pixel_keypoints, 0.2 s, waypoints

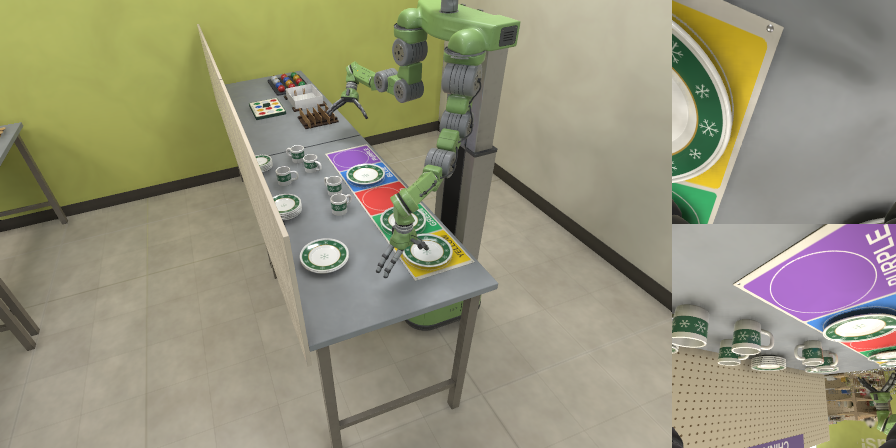R 56 -560 2265, -16 99 -4, 94 14 -30, 126, tips 18 -101 127, 18 102 128, -18 102 128, -18 -102 129. L 235 133 1512, 8 79 61, -77 43 -47, 126, tips 18 101 127, 18 -101 129, -18 -102 129, -18 102 129. Base. Camera 1919, -7 -79 -61

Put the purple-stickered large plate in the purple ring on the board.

R513307500497339500523341499t500500500i500500500m500500500r500500500 L566517500551571500580541500t501500500i500499499m500500500r500501498 B565505365
